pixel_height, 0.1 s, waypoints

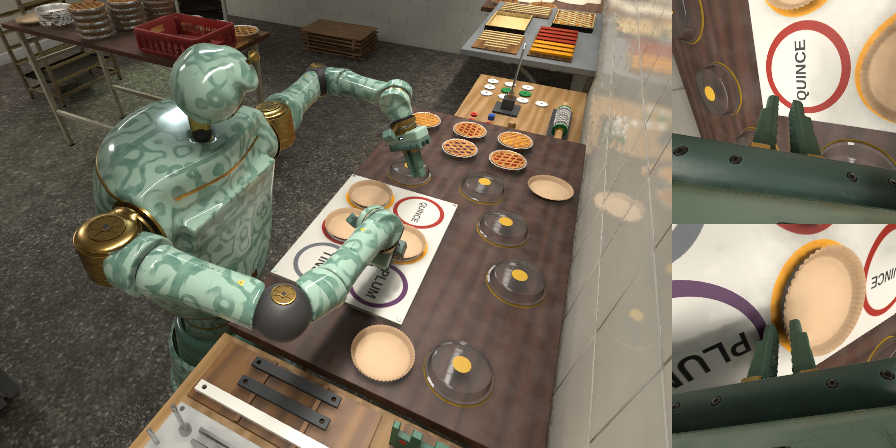R 138 754 742, 23 86 46, 38 -51 77, 14. L 227 666 972, 34 87 -36, -59 50 64, 13. Base. Camera 790, 0 66 75, 100 0 0

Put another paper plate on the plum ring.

R386258068500500500500 L417172124500499500500 B500500500
